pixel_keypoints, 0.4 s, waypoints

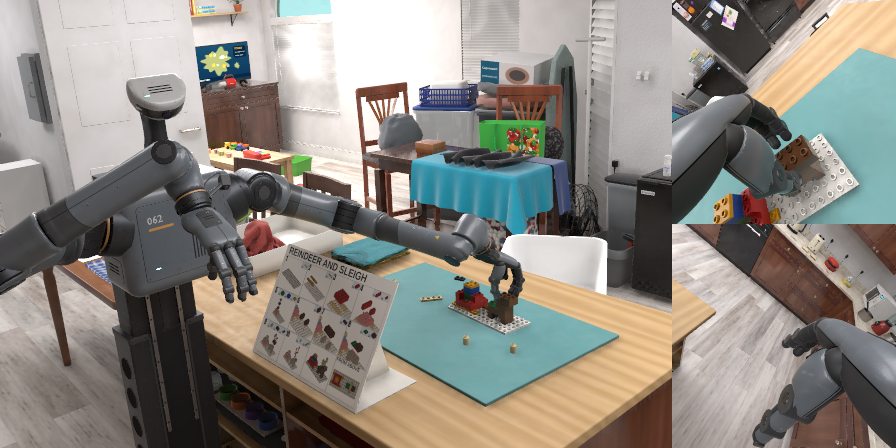R -189 102 1239, 8 95 30, 63 19 -75, 96, tips 17 -13 122, 29 106 123, 6 107 125, -18 107 121. L 449 183 1851, 8 95 30, -87 21 -45, 41, tips 16 -18 124, 26 -75 125, 6 -75 125, -13 -40 66. Base. Camera 862, -8 -95 -30

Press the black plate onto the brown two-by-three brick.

R385488500t500500500 L663516507654585505673574509t500500500i500500500m500500500r500500500 B500500500
